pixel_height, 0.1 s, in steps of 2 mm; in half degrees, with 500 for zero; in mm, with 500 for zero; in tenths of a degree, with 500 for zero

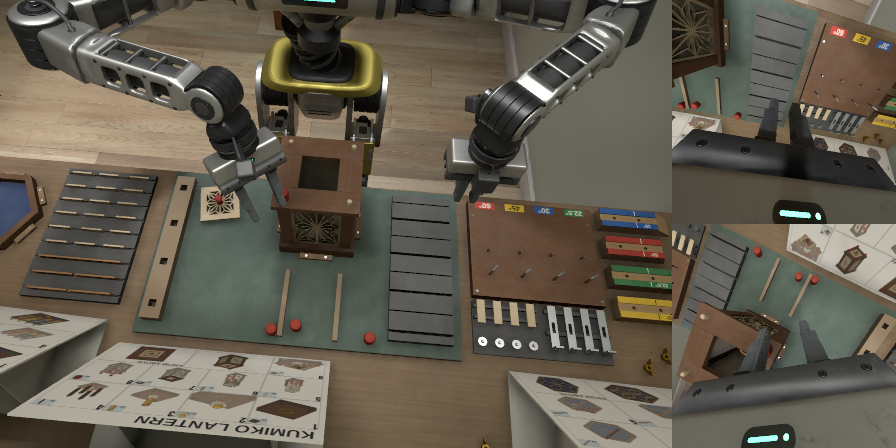R -99 666 368, 26 91 -31, -83 4 -56, 41. L 239 663 394, 0 100 0, 100 0 -8, 16. Base. Camera 1746, 2 89 45, 100 -3 0

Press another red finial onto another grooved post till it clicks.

R259234521493484493500 L465193541 B500500500
